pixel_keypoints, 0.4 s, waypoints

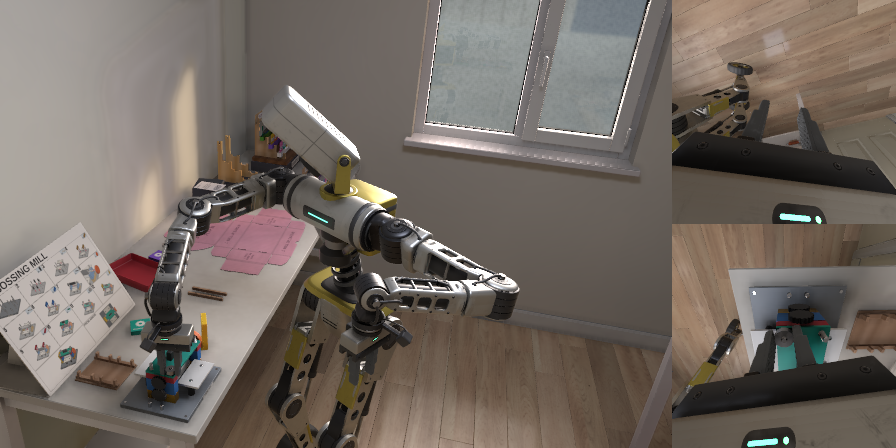R -397 348 1420, -6 89 44, -100 -7 -1, 24. L 55 321 1270, -7 89 45, -69 28 -66, 40. Base. Camera 1072, 6 -90 -44

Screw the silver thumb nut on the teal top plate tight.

R332654500338719493333708509 L530653500 B500500500
